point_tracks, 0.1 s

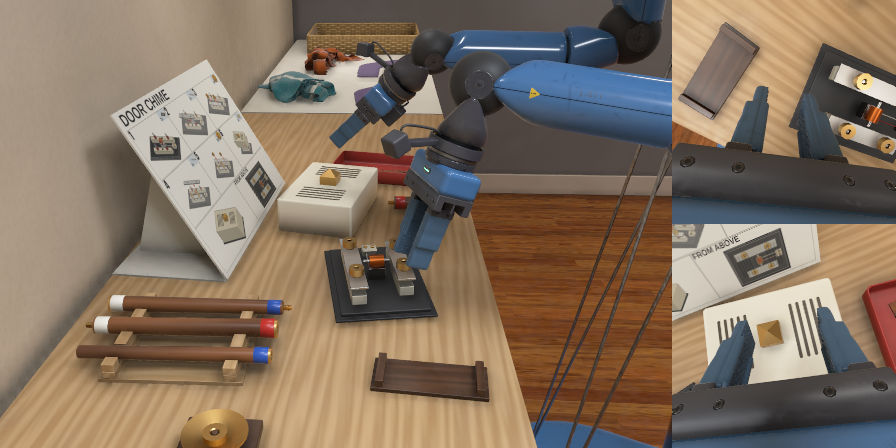R 18 -170 1208, -66 54 52, 35 -40 85, 62. L 98 35 823, -32 89 31, -29 -40 87, 32. Base. Camera 509, -1 -91 -42
0: (389.2, 90.5, 1.145)
1: (336.9, 138.4, 1.173)
2: (351.6, 126.1, 1.243)
10: (447.1, 164.0, 0.786)
11: (404.1, 242.0, 0.846)
12: (419.8, 259.8, 0.801)
base: (0.000, 0.000, 0.000)

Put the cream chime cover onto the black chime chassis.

0: (381.8, 104.0, 1.148)
1: (330.3, 152.5, 1.173)
2: (344.1, 139.3, 1.244)
10: (497.5, 173.7, 0.753)
11: (433.2, 249.1, 0.801)
12: (451.6, 268.2, 0.756)
